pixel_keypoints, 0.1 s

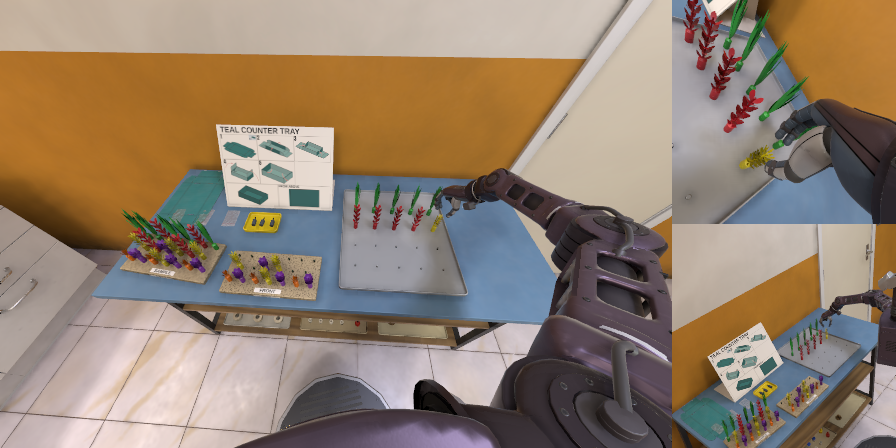R 353 -45 733, 0 64 77, -45 -68 58, 28, tips 13 19 105, 20 59 105, 5 60 105, -8 34 56, -18 33 50. Base. Head -12 50. Camera 647, 0 -64 -77

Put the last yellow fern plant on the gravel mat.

R618443521t500500500i500500500m500500500r500500499l500500500
